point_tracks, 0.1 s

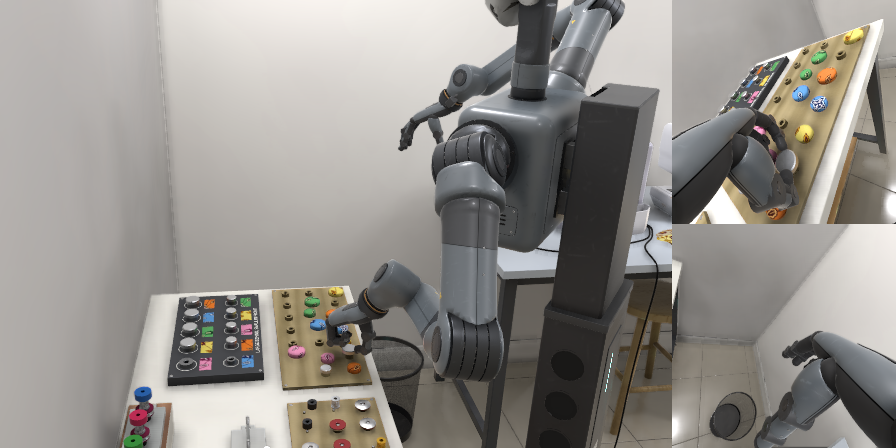R 234 -202 1876, -2 93 37, -84 -22 50, 96, tips 17 -13 122, 29 106 123, 6 107 125, -18 107 121. L 26 266 1476, -2 93 38, 88 19 -43, 14, tips 17 -25 108, 26 -66 109, 6 -44 73, -13 -40 64. Base. Camera 818, 2 -93 -37
0: (425.1, 103.4, 1.831)
1: (442.0, 151.3, 1.847)
2: (402.9, 144.3, 1.904)
3: (0.017, -0.013, 0.122)
4: (0.029, 0.106, 0.123)
5: (0.006, 0.107, 0.125)
6: (-0.018, 0.107, 0.121)
10: (348.7, 298.8, 1.431)
11: (354.4, 351.4, 1.469)
12: (340.1, 347.0, 1.484)
13: (0.017, -0.025, 0.108)
14: (0.026, -0.066, 0.109)
15: (0.006, -0.044, 0.073)
16: (-0.013, -0.040, 0.064)
base: (0.000, 0.000, 0.000)

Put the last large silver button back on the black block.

0: (425.2, 103.3, 1.831)
1: (442.0, 151.3, 1.847)
2: (403.0, 144.2, 1.904)
10: (343.0, 288.1, 1.420)
11: (345.9, 340.5, 1.460)
12: (337.5, 338.0, 1.469)
13: (0.018, -0.032, 0.105)
14: (0.026, -0.059, 0.106)
15: (0.006, -0.044, 0.070)
16: (-0.013, -0.040, 0.061)
base: (0.000, 0.000, 0.001)
